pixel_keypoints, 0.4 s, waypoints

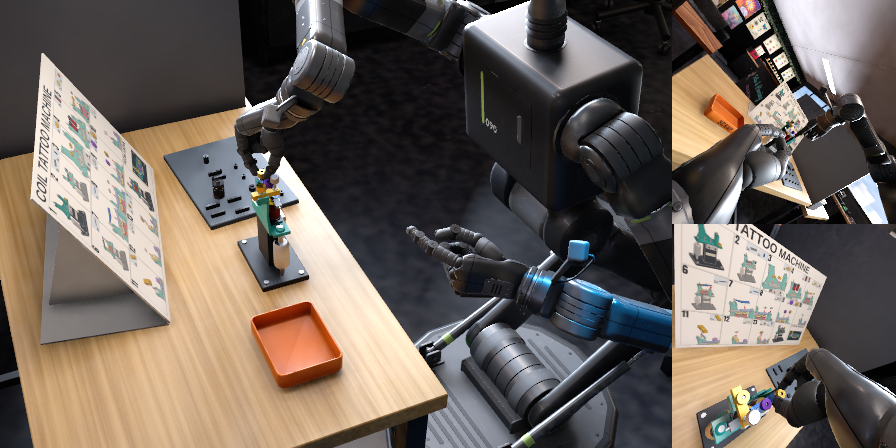R -116 -84 1364, 0 79 62, -86 -32 41, 2, tips 15 36 123, 16 59 125, 7 45 63, -10 43 56, -22 42 51. L 166 5 1288, -42 -66 62, 90 -25 35, 0, tips 33 -78 95, 29 -110 121, 6 -40 64, -10 -38 59, -22 -38 54. Base. Camera 1798, 0 -78 -62

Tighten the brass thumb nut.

R422319500434419504418419498t500498500i500500500m500500500r500499501l500500501 L654588500616500500605505500t500500501i500500500m500500500r500501500l500500500 B500500500
